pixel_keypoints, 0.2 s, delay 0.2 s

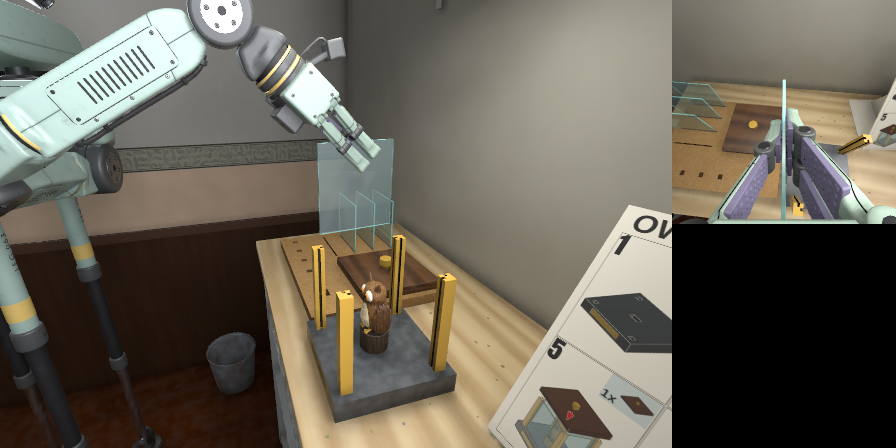R 38 -105 501, 68 53 50, 39 32 -86, 2. Base. Camera 378, -1 -94 -35

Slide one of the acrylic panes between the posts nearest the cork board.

R466310450527400435532403439
